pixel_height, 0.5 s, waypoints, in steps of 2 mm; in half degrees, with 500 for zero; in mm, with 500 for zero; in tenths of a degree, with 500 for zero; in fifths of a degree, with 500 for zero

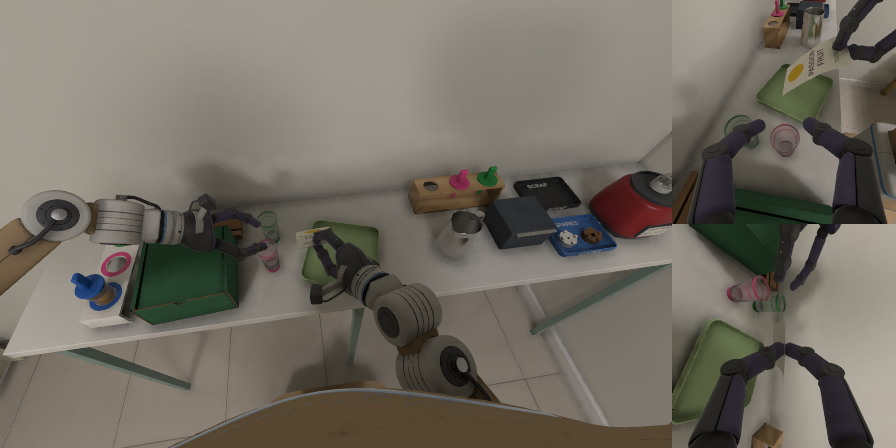R -35 483 301, -54 43 72, -9 -88 46, 0, tips 0 -6 145, 0 6 146. L -167 511 343, 75 59 30, 37 0 -93, 44, tips 0 30 146, 0 -30 147. Base. Head -8 54. Camera 1521, 0 81 59, 100 0 0

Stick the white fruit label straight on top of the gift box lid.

R316243519500500500500t500506497i500489495 L254234504500500500499t500500499i500500500 B502610501
